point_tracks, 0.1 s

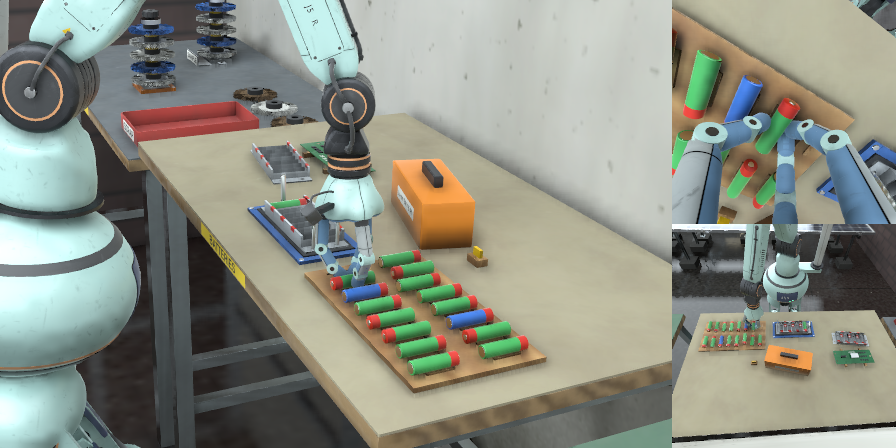R 20 71 1384, 1 94 33, -42 -30 86, 11, tips 0 -24 147, 6 6 147, -6 6 147. Base. Camera 629, 2 -92 -39
0: (348.4, 192.4, 1.344)
1: (353.8, 276.1, 1.371)
2: (344.5, 268.7, 1.398)
3: (0.000, -0.024, 0.147)
4: (0.006, 0.006, 0.147)
5: (-0.006, 0.006, 0.147)
base: (0.000, 0.000, 0.000)

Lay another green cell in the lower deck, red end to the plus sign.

0: (348.3, 192.0, 1.344)
1: (352.1, 274.4, 1.375)
2: (346.1, 269.7, 1.393)
3: (0.000, -0.010, 0.141)
4: (-0.005, -0.004, 0.138)
5: (0.006, -0.004, 0.138)
